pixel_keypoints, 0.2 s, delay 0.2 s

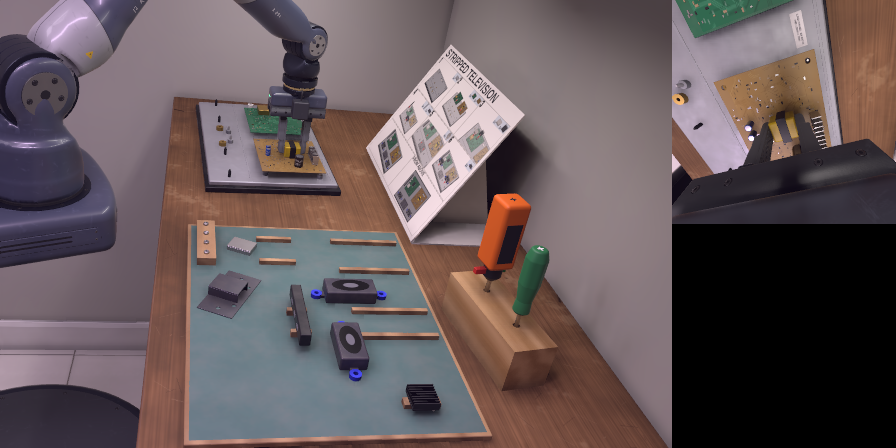R -91 -161 1452, -14 86 49, 97 2 26, 33. Base. Camera 635, 14 -86 -48

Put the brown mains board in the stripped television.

R461305502450387505460388499
